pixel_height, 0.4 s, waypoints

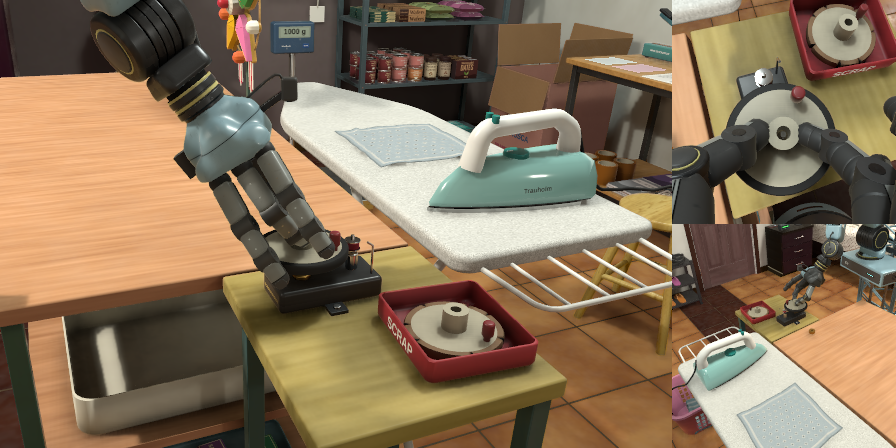R -35 331 730, 60 80 0, 6 -4 -100, 20, tips 0 -24 175, 30 95 176, 0 20 177, -30 95 176. Camera 432, 2 41 91, 100 -4 0

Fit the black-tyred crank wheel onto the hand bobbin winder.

R296231091500500500485t500524490i500500500m500464481r500500500
